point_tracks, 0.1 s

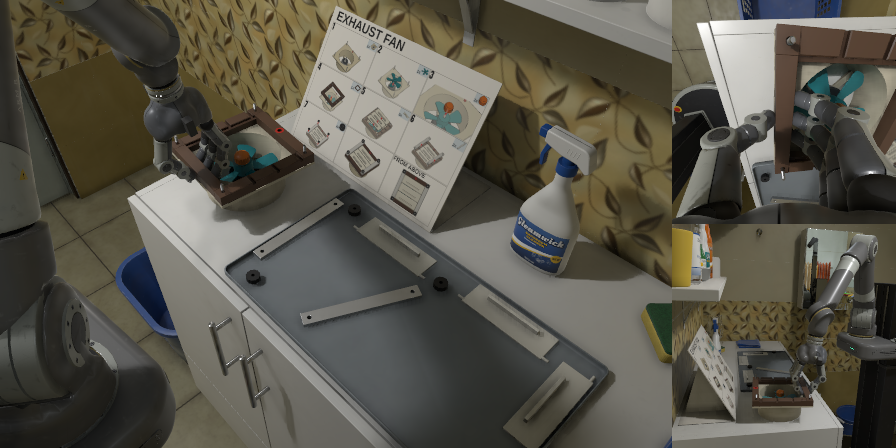R -265 -112 1119, 11 63 77, 79 -53 31, 18, tips 0 -22 176, 30 19 179, 0 19 179, -30 20 178. Camera 809, -2 -70 -71
0: (176.9, 116.9, 1.026)
1: (188.4, 169.8, 1.113)
2: (205.7, 159.9, 1.125)
3: (0.000, -0.022, 0.176)
4: (0.030, 0.019, 0.179)
5: (0.000, 0.019, 0.179)
6: (-0.030, 0.020, 0.178)

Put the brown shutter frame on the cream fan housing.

0: (176.7, 116.8, 1.026)
1: (187.4, 170.2, 1.112)
2: (206.5, 159.2, 1.125)
3: (0.000, -0.025, 0.176)
4: (0.030, 0.022, 0.179)
5: (0.000, 0.022, 0.179)
6: (-0.030, 0.023, 0.178)
